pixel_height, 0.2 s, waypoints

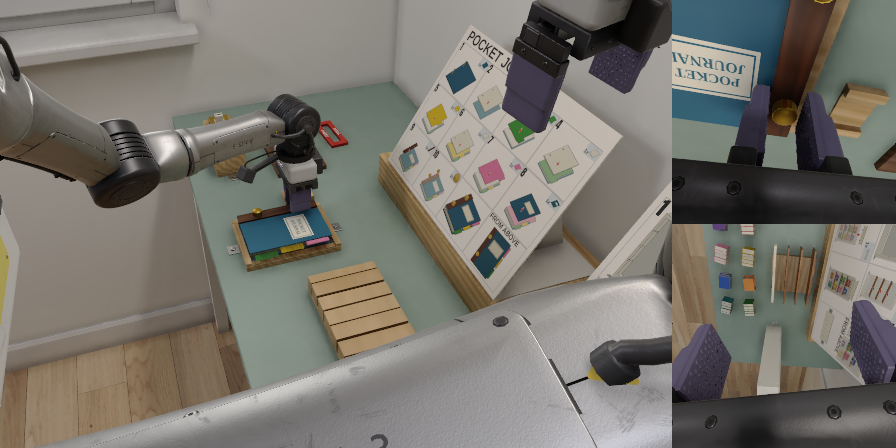R 185 225 454, -6 99 12, 82 -2 57, 94. L -76 715 971, 0 100 0, -36 0 93, 24. Base. Camera 768, 0 62 78, 100 0 0

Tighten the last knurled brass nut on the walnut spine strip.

R572086543 L297199053500494500476 B500500500
